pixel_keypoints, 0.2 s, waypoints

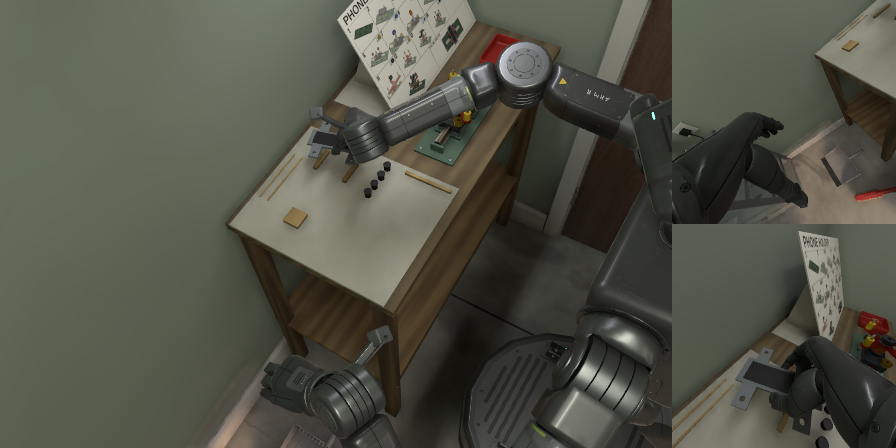R 8 -185 1335, -35 33 87, 32 -83 45, 24, tips 15 19 124, 14 72 125, 6 44 66, -10 41 58, -21 40 53. L -40 268 956, 11 54 84, 82 43 -38, 96, tips 15 12 123, 21 -106 124, 4 -106 125, -13 -107 122, -28 -104 102. Base. Camera 1926, -10 -54 -84

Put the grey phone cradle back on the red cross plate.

R552281460526336464530320460t501518496i502483496m500501497r499501499l500500499 L463710500504778500446720500 B500500500
